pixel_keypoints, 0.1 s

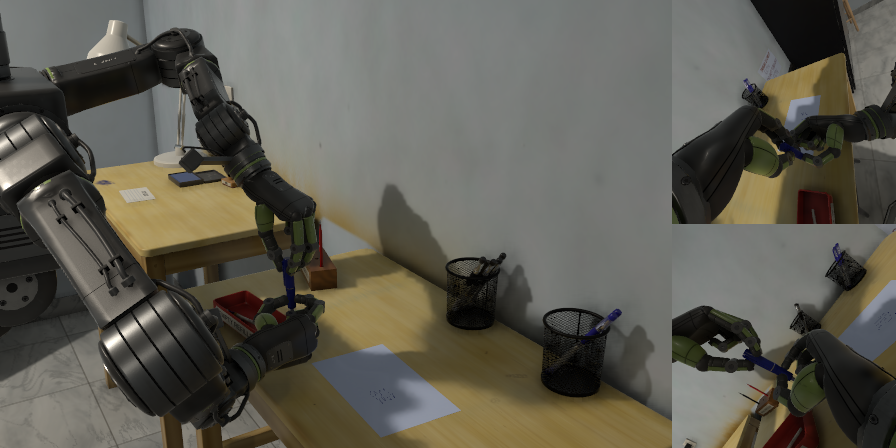R -64 111 1080, 2 -47 88, 100 -6 -5, 2, tips 18 33 107, 19 55 108, 6 45 63, -10 43 56, -22 42 51. L -71 59 1056, 7 96 26, -87 -6 49, 5, tips 15 -36 123, 24 -57 125, 6 -56 125, -10 -42 56, -22 -41 51. Base. Camera 564, -2 -94 -33

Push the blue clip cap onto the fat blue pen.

R451688499452624504463624505t501508497i501491494m500500500r500500500l500500500 L449459502448574503459577505t501489496i499506498m500505497r500500500l501501501 B500500500
